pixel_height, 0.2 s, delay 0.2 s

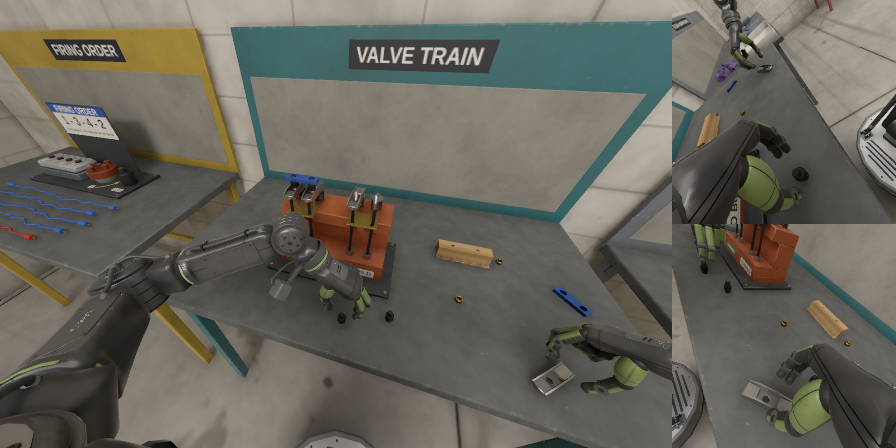R 439 477 147, -24 97 -10, -36 0 93, 41, tips 15 19 125, 24 75 126, 6 75 125, -10 40 66, -21 39 60. L 14 474 268, -1 100 0, -97 -1 22, 47, tips 15 -16 125, 23 -78 126, 7 -78 125, -10 -40 66, -22 -39 59. Base. Camera 534, 0 64 77, 100 0 0

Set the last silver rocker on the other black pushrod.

R568369052500500500499t500499500i500500500m500500500r500500500l500500500 L341308059500500500499t500501500i500500500m500501501r500500500l500500501 B500500500
